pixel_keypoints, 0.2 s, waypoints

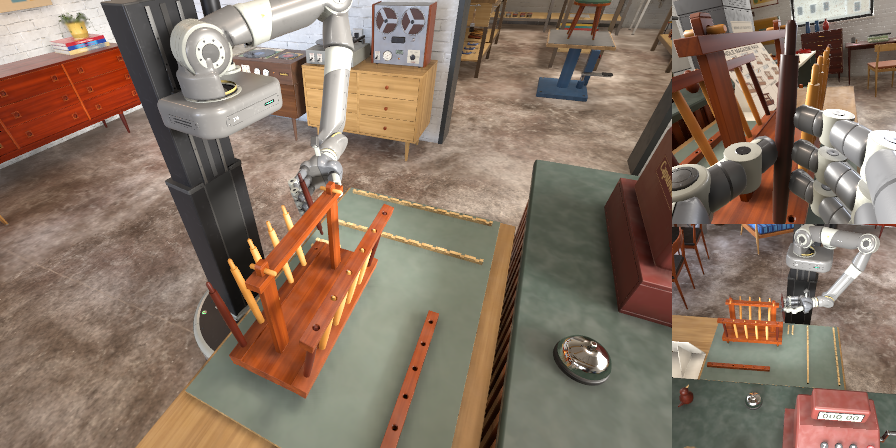R -58 -51 848, -15 69 -71, -96 7 28, 9, tips 0 -17 175, 30 15 178, 0 15 178, -30 15 178. Base. Camera 1500, -5 -77 -64

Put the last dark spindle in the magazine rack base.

R481437501474475494467476491t500528486i500484493m500484493r500484493 B500500500
